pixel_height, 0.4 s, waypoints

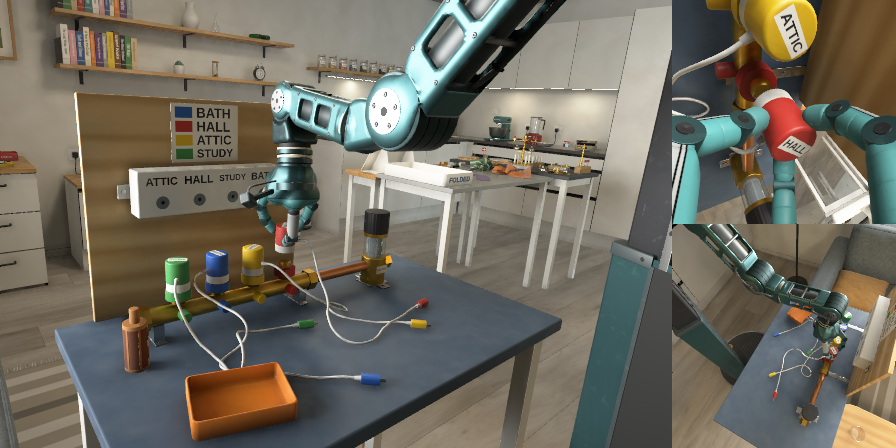R -81 237 830, -13 87 48, -22 -50 84, 32, tips 0 -22 151, 21 12 150, -22 13 151. Base. Camera 395, 1 25 97, 100 -6 0

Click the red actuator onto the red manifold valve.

R285237145498500497485t499522489i452483459m548481456 B500500500
